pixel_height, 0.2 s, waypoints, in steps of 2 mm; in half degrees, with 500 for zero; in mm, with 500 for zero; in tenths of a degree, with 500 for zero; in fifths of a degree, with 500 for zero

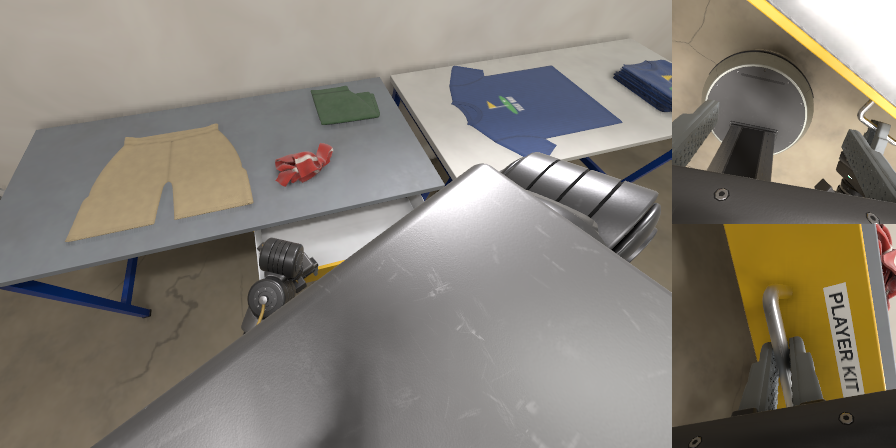R 77 845 258, -51 33 80, -9 -94 33, 12. L -111 673 178, 0 100 0, 79 0 61, 110. Base. Head -37 61. Camera 1545, 0 87 48, 100 0 0

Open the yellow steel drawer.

R357276350500500500488 L296283436 B500500500
